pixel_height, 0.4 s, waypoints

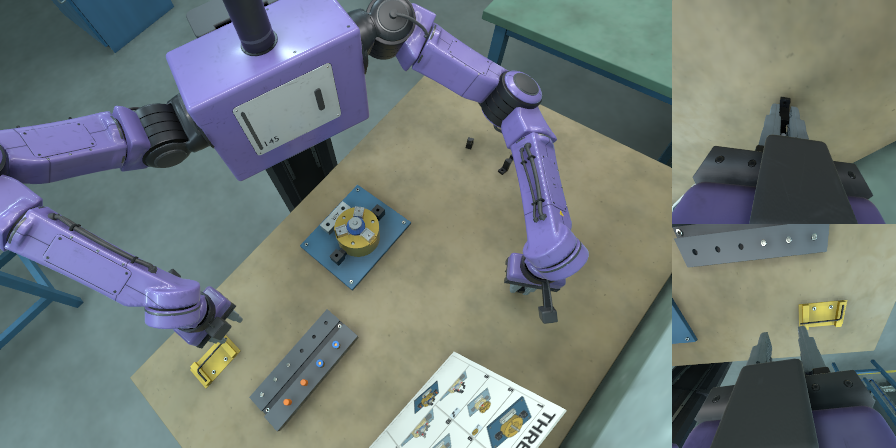R -340 767 144, 0 100 0, -60 0 -80, 40. L 263 862 229, 0 100 0, 97 0 -23, 14. Base. Camera 898, -14 90 42, 99 15 0

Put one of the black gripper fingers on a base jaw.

R226326131 L505271078498500503493 B500500500
